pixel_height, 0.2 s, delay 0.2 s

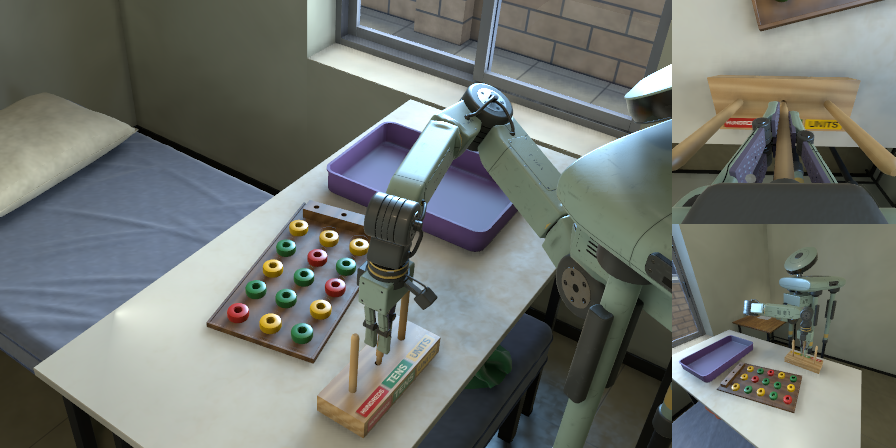R 96 960 942, -1 100 0, 58 1 81, 11. Base. Camera 1065, 1 61 79, 100 -2 0

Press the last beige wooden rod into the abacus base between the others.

R379338102500500499489 B500500500
